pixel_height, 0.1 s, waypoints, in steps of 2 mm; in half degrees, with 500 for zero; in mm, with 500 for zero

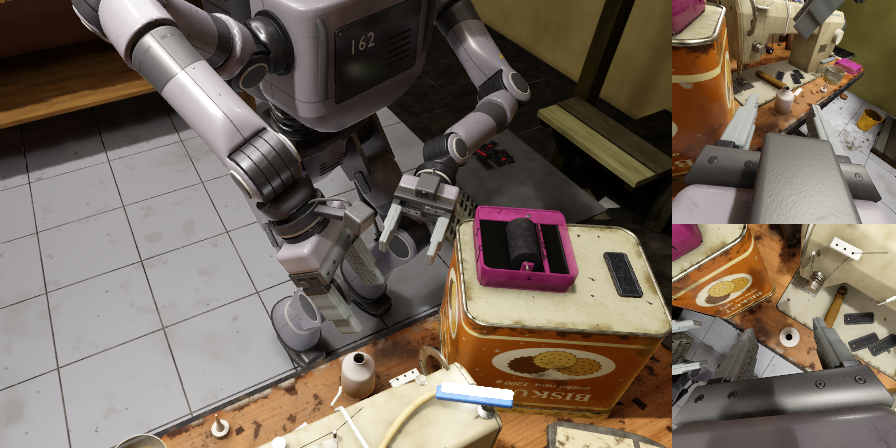R 26 544 414, 49 84 -21, -39 0 -92, 69. L 105 613 565, -38 15 -91, -92 0 38, 63. Camera 1530, 0 71 71, 100 1 0

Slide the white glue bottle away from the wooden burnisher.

R358311481 L406258446
